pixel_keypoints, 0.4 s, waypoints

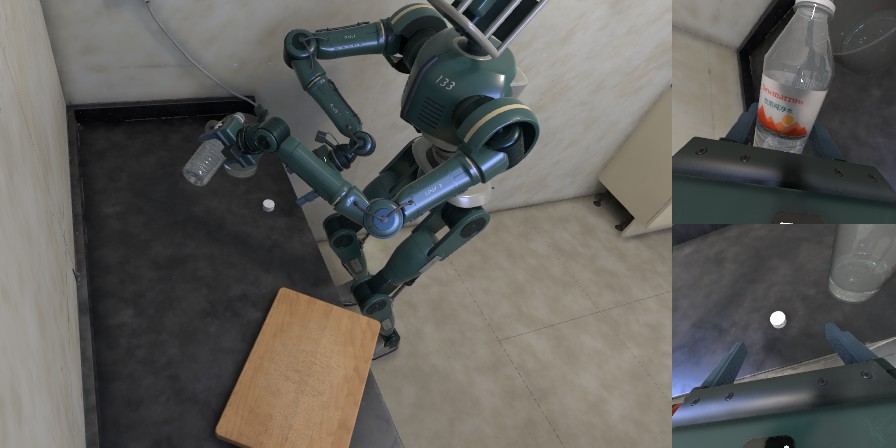R -106 -104 1341, -84 49 24, -26 -75 60, 110. L -298 -182 1222, -77 6 64, 51 66 55, 64. Camera 999, 19 -66 -73

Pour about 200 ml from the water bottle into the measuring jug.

R497406500 L405391499387409505366381505
